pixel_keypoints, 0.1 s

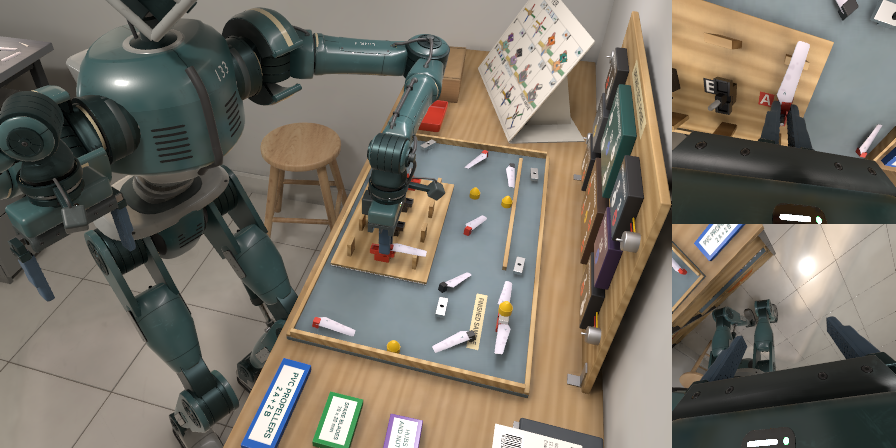R -326 53 772, 3 76 65, -66 50 -56, 110. L 96 39 1122, 2 76 65, -29 63 -72, 11. Base. Camera 1589, -3 -76 -65

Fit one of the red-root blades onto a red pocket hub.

R222450500 L552455501549535504550524497 B500500500
